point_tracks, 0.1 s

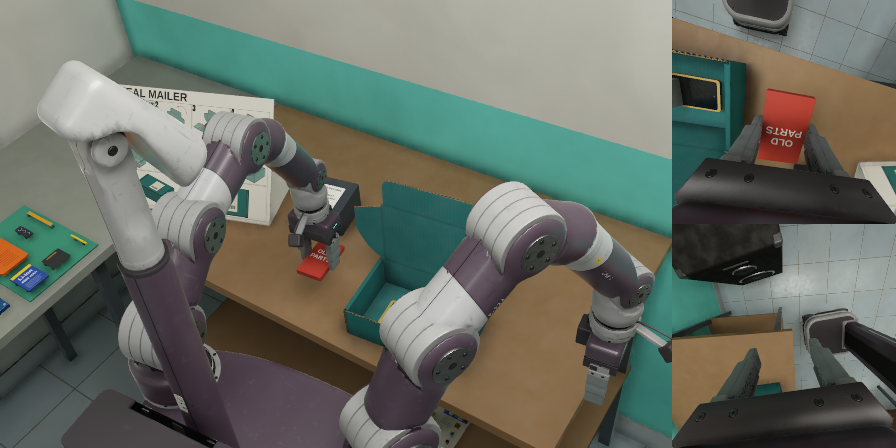R 412 237 1248, 10 72 68, -49 63 -60, 68. L -32 68 1664, 11 72 68, -86 -28 43, 56. Base. Camera 1311, -11 -72 -69
0: (611.4, 326.7, 1.166)
1: (609.2, 355.0, 1.275)
2: (592.5, 397.6, 1.222)
10: (311.9, 213.5, 1.582)
11: (303.8, 250.5, 1.680)
12: (335.1, 261.5, 1.647)
base: (0.000, 0.000, 0.000)

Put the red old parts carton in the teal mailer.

0: (611.6, 326.7, 1.166)
1: (609.2, 355.0, 1.275)
2: (592.5, 397.6, 1.222)
10: (332.7, 220.4, 1.564)
11: (325.1, 258.3, 1.660)
12: (353.2, 267.8, 1.632)
